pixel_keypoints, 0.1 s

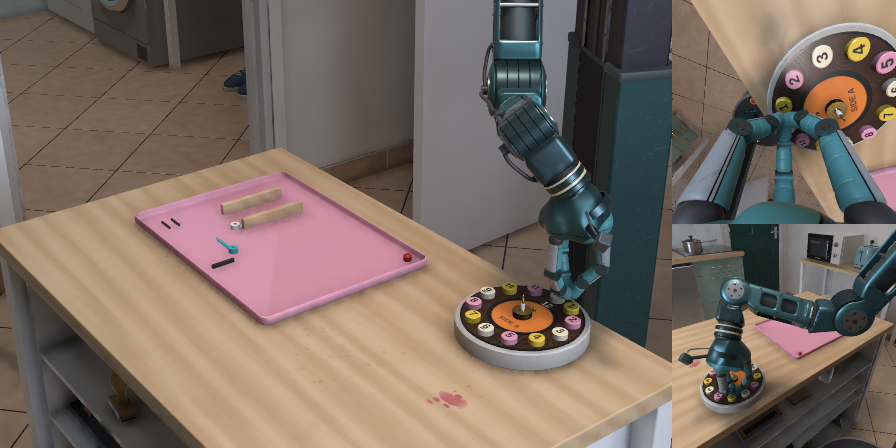R 330 91 1583, 2 89 45, -95 -12 29, 0, tips 0 -5 151, 5 3 151, -5 3 151. Base. Camera 860, -2 -89 -45

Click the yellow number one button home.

R740502500764621494704608506t500539464i458476446m543475445 B500500500
